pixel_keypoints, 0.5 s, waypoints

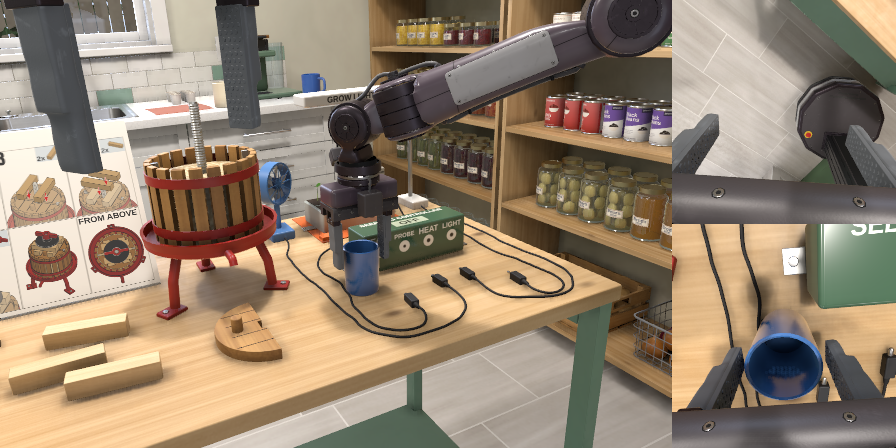R 40 49 854, 5 94 34, 90 -19 39, 70. L -92 -56 304, 6 94 34, 52 -32 79, 110. Camera 399, -5 -94 -34

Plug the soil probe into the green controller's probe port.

R551384478532504483573491476 L300080500
